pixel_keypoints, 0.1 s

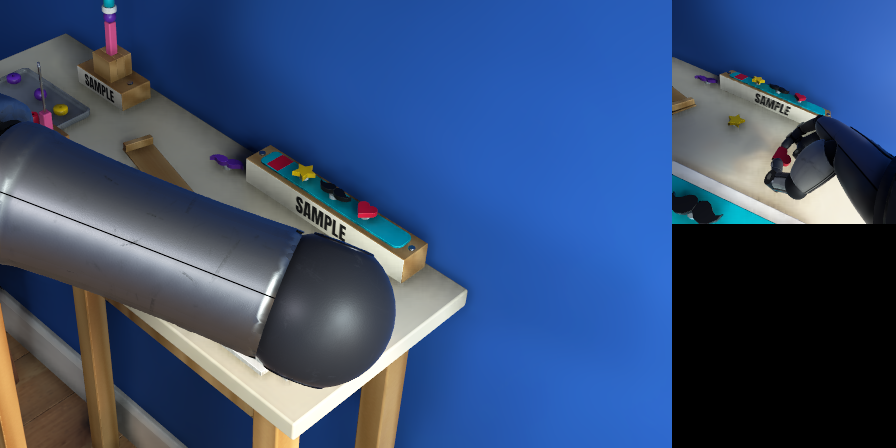R -51 60 1154, -38 40 84, 76 -39 53, 9, tips 14 24 90, 15 53 92, 5 37 56, -8 35 50. Base. Camera 1612, 6 -76 -65

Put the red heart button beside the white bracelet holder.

R492533509441605509455593505t500502499i501496499m500500500r500500500 B500500500
